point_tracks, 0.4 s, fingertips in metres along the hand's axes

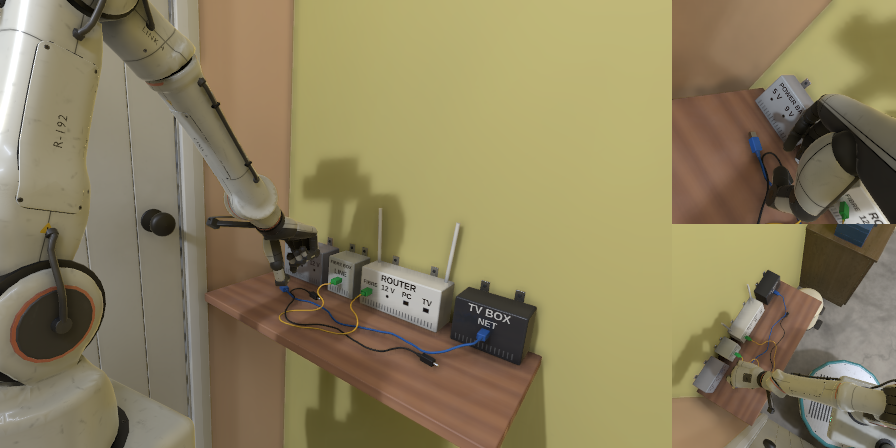R -112 136 925, 15 92 35, 27 -38 89, 14, tips 25 41 154, 24 92 156, 9 62 106, -14 57 94, -30 56 84. Base. Camera 1228, 5 -97 -23
0: (281.3, 233.6, 0.883)
1: (288.3, 280.4, 0.910)
2: (293.3, 273.5, 0.940)
3 thumb: (0.025, 0.041, 0.154)
4 index: (0.024, 0.092, 0.156)
5 middle: (0.009, 0.062, 0.106)
6 ring: (-0.014, 0.057, 0.094)
7 little: (-0.030, 0.056, 0.084)
base: (0.000, 0.000, 0.000)

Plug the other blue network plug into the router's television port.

0: (287.5, 235.6, 0.885)
1: (286.2, 281.7, 0.917)
2: (294.3, 275.5, 0.944)
4 index: (0.025, 0.092, 0.157)
6 ring: (-0.014, 0.057, 0.093)
